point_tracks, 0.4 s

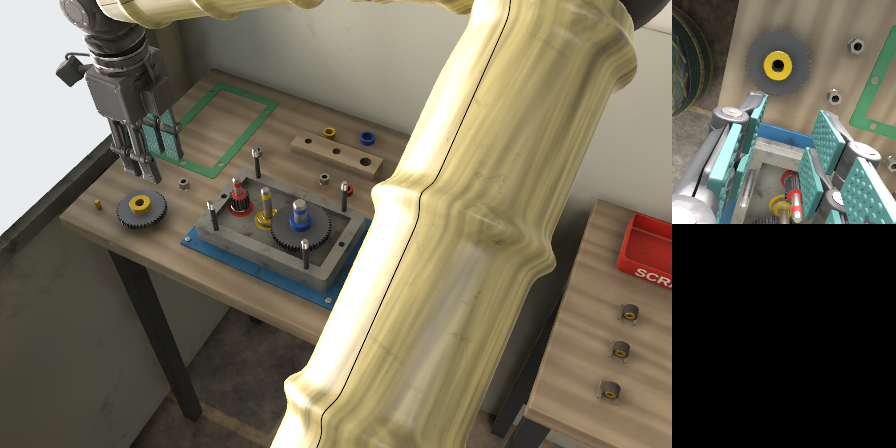R -240 -90 824, 0 64 77, 45 -69 57, 36. Camera 707, 0 -63 -77
0: (128.1, 79.1, 0.732)
1: (138.2, 167.5, 0.808)
2: (164.4, 140.7, 0.840)

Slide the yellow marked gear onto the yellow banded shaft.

0: (102.1, 97.6, 0.751)
1: (114.0, 182.0, 0.828)
2: (140.6, 155.3, 0.859)
